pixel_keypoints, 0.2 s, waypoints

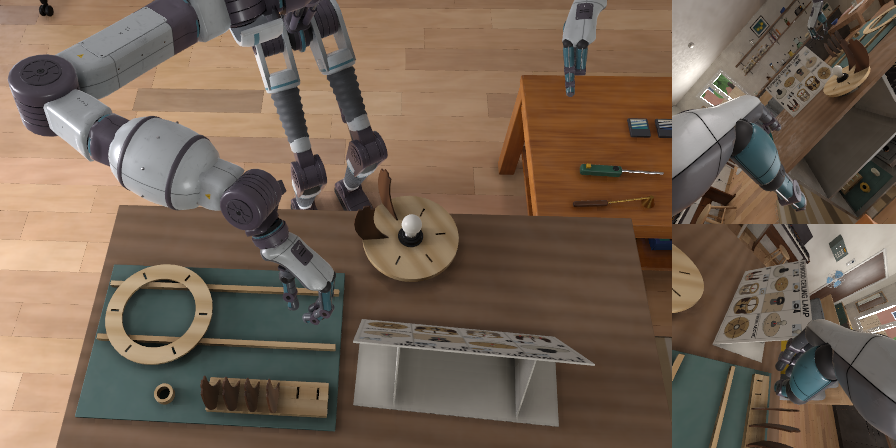R -63 156 1257, -14 74 65, 89 39 -24, 15, tips 22 40 153, 34 75 154, 9 76 155. L 541 -340 1521, 13 78 61, 31 -62 72, 83, tips 21 14 152, 22 -125 154, 8 -54 93. Base. Camera 1394, -4 -51 -86

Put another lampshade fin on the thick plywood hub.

R455588486443652485463660486t500500500i500501500m500500500 L739202500735262502732294498t501500501i500496499m500500500 B500500500
